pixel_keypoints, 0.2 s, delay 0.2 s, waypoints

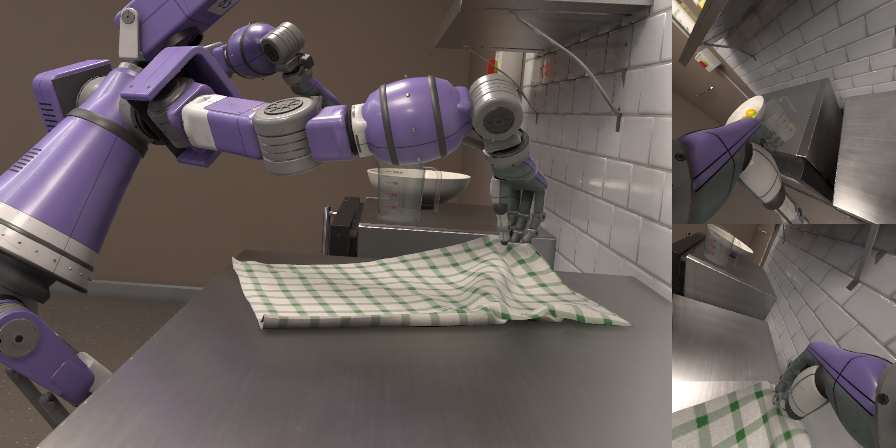R 262 19 1165, -4 98 18, 64 -12 76, 0, tips 19 42 122, 22 56 124, 8 51 126, -12 48 122. L -32 -183 1682, -6 99 15, -75 6 -66, 96, tips 15 12 123, 21 -106 124, 4 -106 125, -13 -107 122. Camera 1144, 6 -99 -15

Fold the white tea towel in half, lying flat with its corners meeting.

R679415506669534505676531505t500525487i498486494m497487493r500501500 L487290500
